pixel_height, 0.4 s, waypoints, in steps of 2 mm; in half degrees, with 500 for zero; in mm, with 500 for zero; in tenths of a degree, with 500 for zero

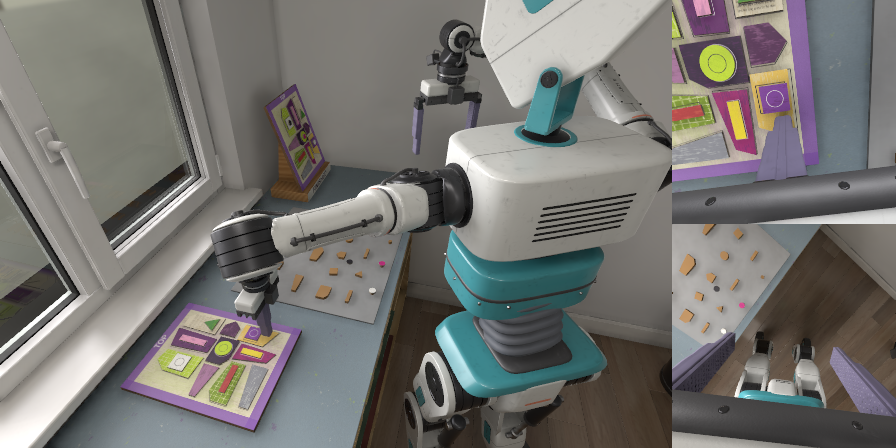R 258 439 935, 0 100 0, 98 0 20, 128. L -206 793 640, 0 100 0, 30 0 96, 0. Base. Camera 1590, -2 59 81, 100 4 0

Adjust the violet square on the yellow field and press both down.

R441145575 L266333391500502499501 B500500500
